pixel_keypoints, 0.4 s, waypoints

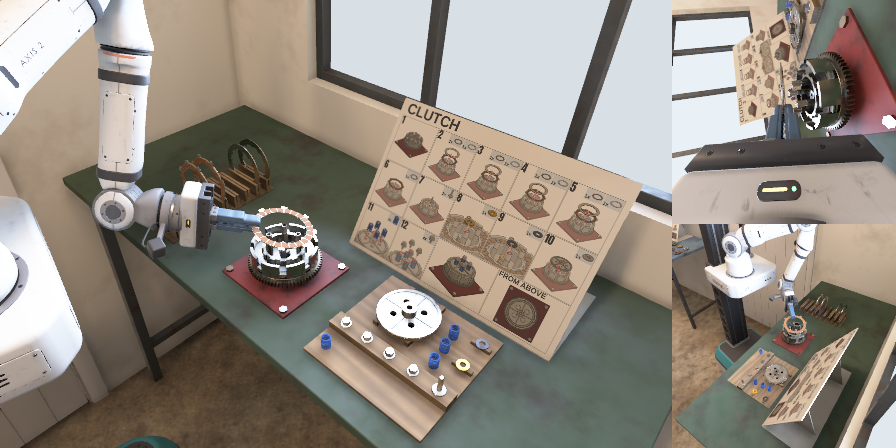R -144 -1 895, 98 14 15, -20 77 60, 2. Camera 672, 1 -78 -62

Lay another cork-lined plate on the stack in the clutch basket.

R350501519420509521418520517
